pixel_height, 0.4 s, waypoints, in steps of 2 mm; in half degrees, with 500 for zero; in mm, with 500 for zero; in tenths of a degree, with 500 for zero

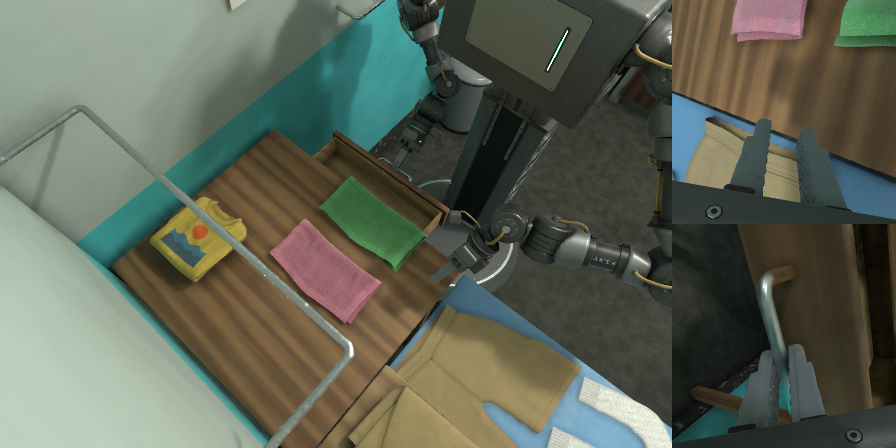R 164 1191 813, -51 55 -66, -37 -84 -40, 10. L 222 1013 384, -61 74 -29, 52 64 56, 22. Base. Camera 1882, -2 89 46, 100 2 0

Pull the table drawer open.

R399164345501500499490 L438274435500500500500 B500500500
